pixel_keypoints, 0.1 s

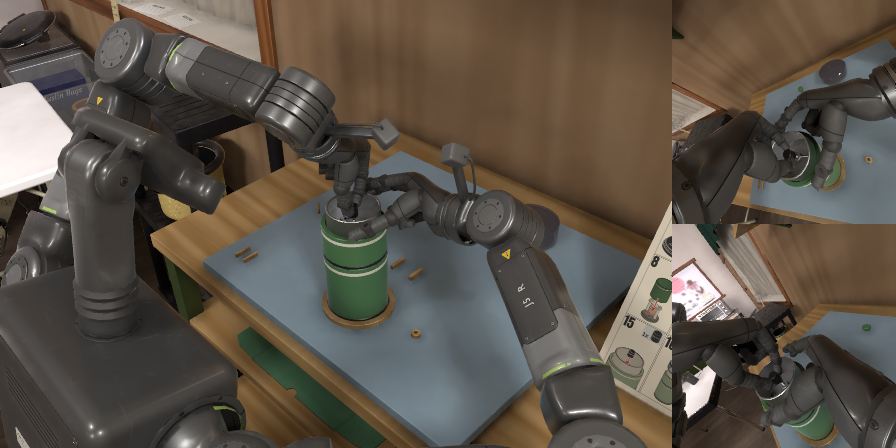R 37 -19 956, -89 27 37, 16 -58 80, 96, tips 16 -10 123, 24 104 125, 6 105 125, -10 40 66, -21 39 59. L 22 -28 951, 6 80 59, -40 56 -72, 4, tips 15 -34 124, 16 -59 125, 6 -45 63, -10 -43 56, -22 -41 51. Base. Camera 745, -6 -81 -59

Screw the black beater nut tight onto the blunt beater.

R606442500t500500500i500500500m500500500r500500500l500500500 L511354500512474502517462498t501489497i502511496m500500500r500500500l500500500 B500500500
